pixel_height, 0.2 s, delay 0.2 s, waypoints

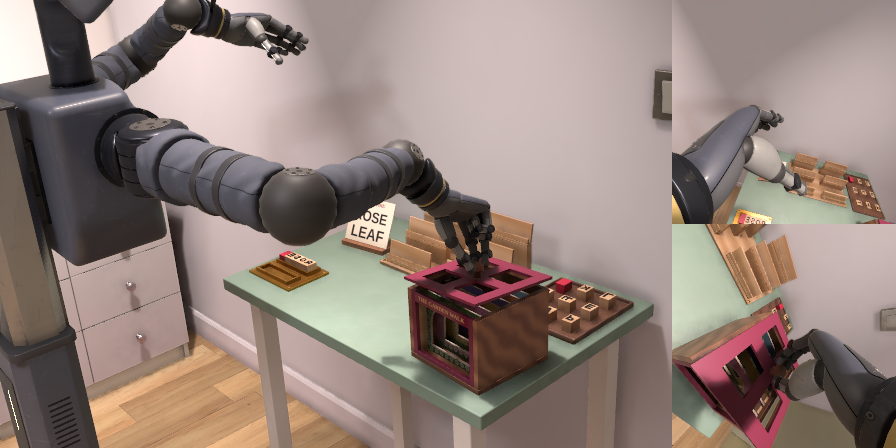R 179 583 1225, 31 89 -34, 61 9 78, 15, tips 15 32 124, 23 62 125, 6 62 125, -10 43 56, -22 42 51. L -116 286 1643, 75 62 -23, -38 10 -92, 96, tips 15 12 123, 21 -106 124, 4 -106 125, -13 -107 122, -28 -104 102. Base. Camera 765, -3 38 93, 100 8 0

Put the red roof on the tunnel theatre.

R474264174500500500485t500517494i499491497m500491496r500499501l501499501 L289050479 B500500500
